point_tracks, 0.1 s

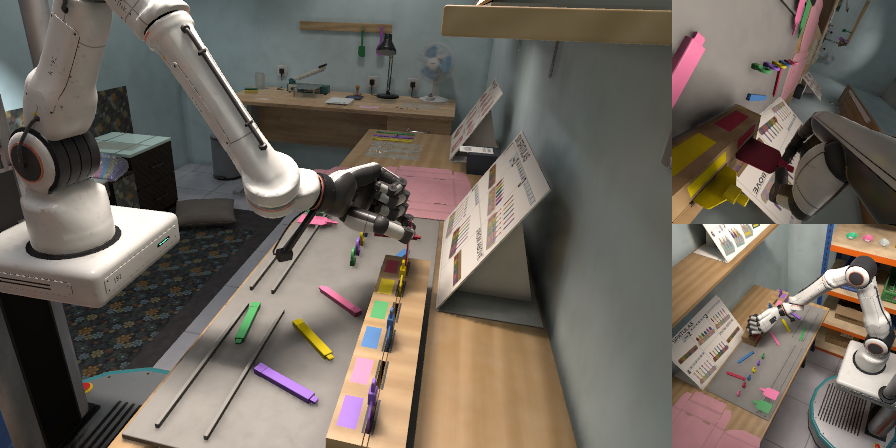R 150 11 857, 92 38 -1, 15 -34 93, 1, tips 27 50 154, 26 81 156, 9 64 89, -14 61 80, -31 60 72. Base. Camera 1315, 3 -91 -42
0: (356.1, 204.0, 0.857)
1: (416.5, 231.1, 0.847)
2: (416.3, 227.1, 0.866)
3: (0.027, 0.050, 0.154)
4: (0.026, 0.081, 0.156)
5: (0.009, 0.064, 0.089)
6: (-0.014, 0.061, 0.080)
7: (-0.031, 0.060, 0.072)
base: (0.000, 0.000, 0.000)

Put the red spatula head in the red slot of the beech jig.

0: (355.8, 205.6, 0.859)
1: (416.2, 232.5, 0.849)
2: (416.0, 228.7, 0.867)
3: (0.026, 0.065, 0.147)
4: (0.029, 0.064, 0.146)
6: (-0.015, 0.061, 0.080)
7: (-0.030, 0.059, 0.073)
